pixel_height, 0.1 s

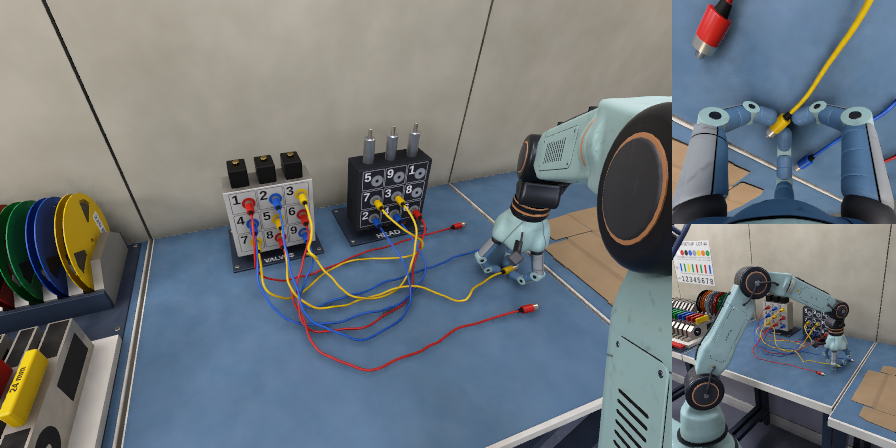R 340 488 468, 5 100 1, -50 1 87, 18, tips 0 -17 133, 16 9 133, -13 8 133. Base. Head -18 38. Camera 488, 0 62 79, 100 0 0

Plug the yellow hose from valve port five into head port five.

R504271000500500500482t500517488i479487482m520488481 B500500500
